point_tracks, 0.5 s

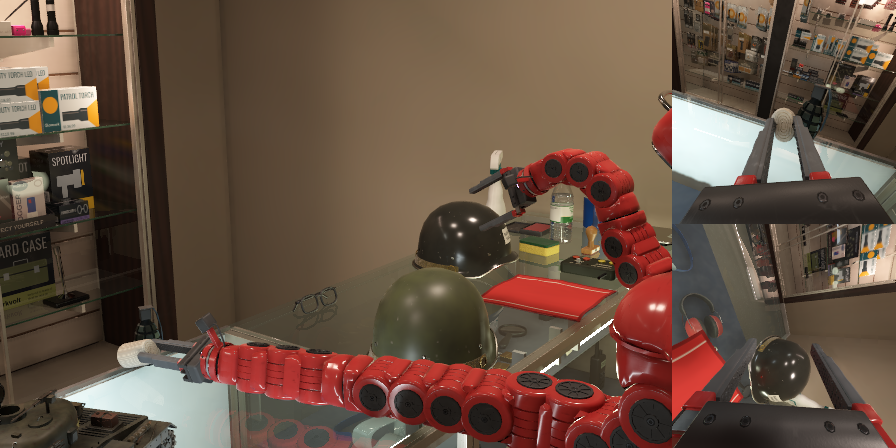R 328 -36 1856, -61 37 70, -20 -93 31, 80. L -335 231 1484, -87 -5 49, 44 -53 73, 27. Camera 1577, -2 -97 -23
0: (519.8, 186.3, 1.771)
1: (485.0, 227.9, 1.840)
2: (473.7, 187.2, 1.871)
10: (202.4, 358.4, 1.425)
11: (158.0, 341.9, 1.501)
12: (142.4, 358.3, 1.467)

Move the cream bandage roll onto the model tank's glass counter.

0: (520.0, 186.2, 1.771)
1: (485.2, 227.8, 1.840)
2: (473.8, 187.1, 1.871)
10: (197.5, 361.5, 1.412)
11: (159.9, 344.9, 1.499)
12: (141.5, 356.9, 1.466)
